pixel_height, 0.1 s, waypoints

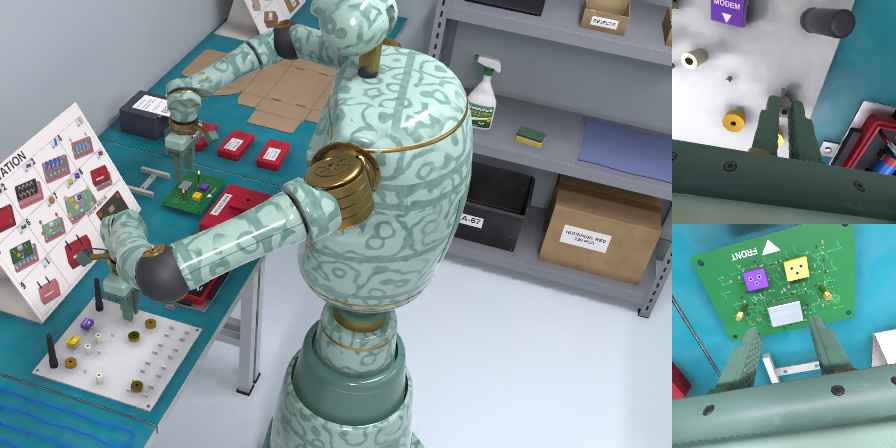R -266 1161 1671, -1 100 0, -30 0 -95, 48. L -309 1200 1206, 0 100 0, 30 0 96, 11. Base. Camera 1226, 6 61 79, 100 -10 0

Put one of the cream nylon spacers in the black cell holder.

R183169065499501500500 L132302043500500500489 B500500500
